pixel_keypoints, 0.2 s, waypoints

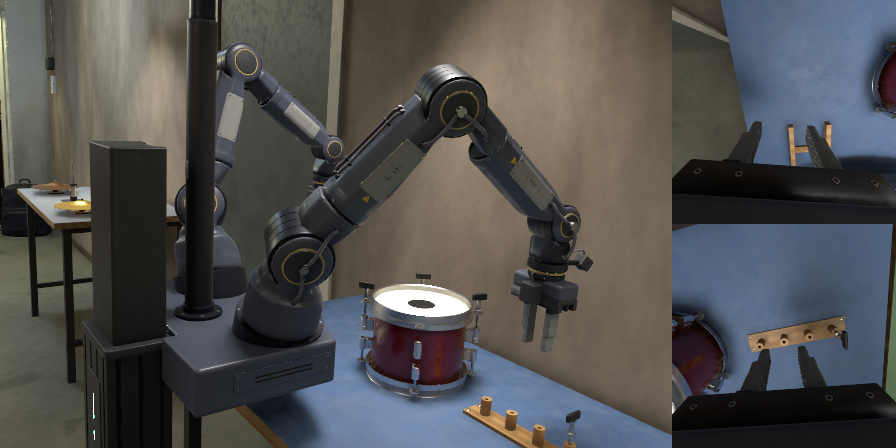R 370 213 1074, -6 98 20, 48 20 -85, 34. L -36 22 1551, -6 98 19, 43 20 -88, 55. Base. Camera 575, 6 -98 -19

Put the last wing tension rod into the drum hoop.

R723606461701694461727711461 L488444500 B500500500
